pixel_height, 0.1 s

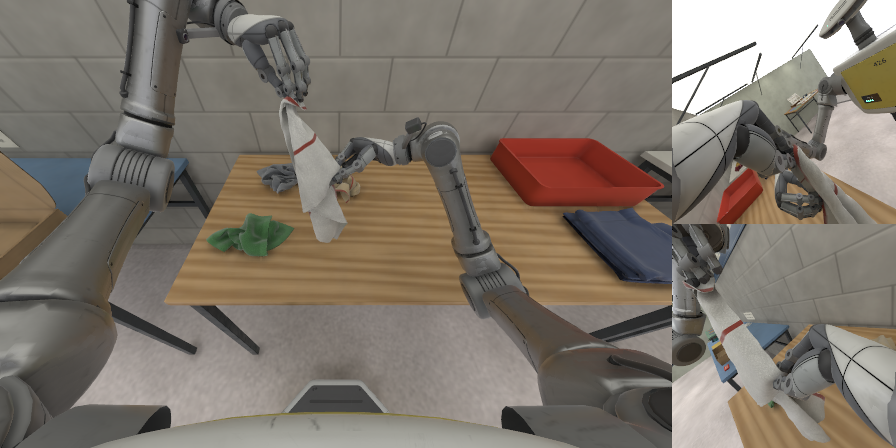R -1 328 445, -76 50 -42, -49 -2 87, 0, tips 17 42 134, 27 53 135, 8 51 135, -11 51 131. L -77 152 447, 46 84 -29, -72 54 43, 0, tips 16 -38 135, 25 -53 135, 9 -54 137, -12 -51 131. Base. Head 0 49. Camera 623, 0 75 66, 100 0 0

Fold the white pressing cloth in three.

R343170300506506494501t504535483i492479489m498490494r500500500 L295095467500493501500t505461482i495521490m496513493r500499500 B500500500
